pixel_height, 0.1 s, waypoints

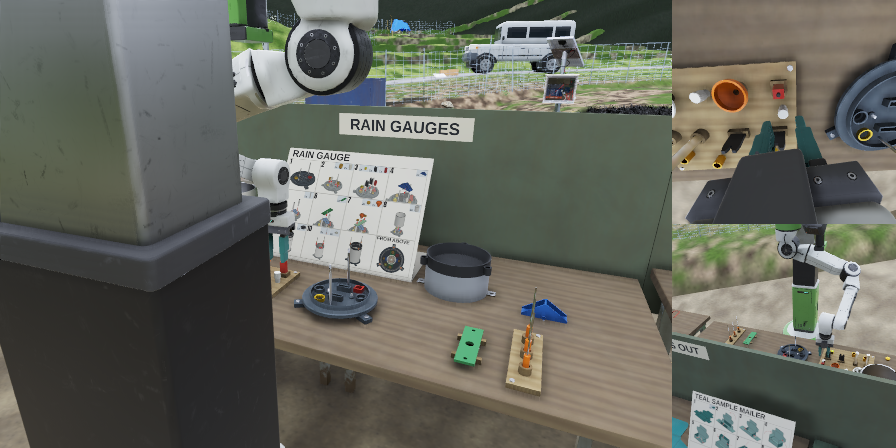R -160 471 1099, 0 100 -1, 95 -1 -30, 32. Base. Camera 548, 0 33 95, 100 0 0

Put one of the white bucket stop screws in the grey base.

R276262056500500500500 B500500500
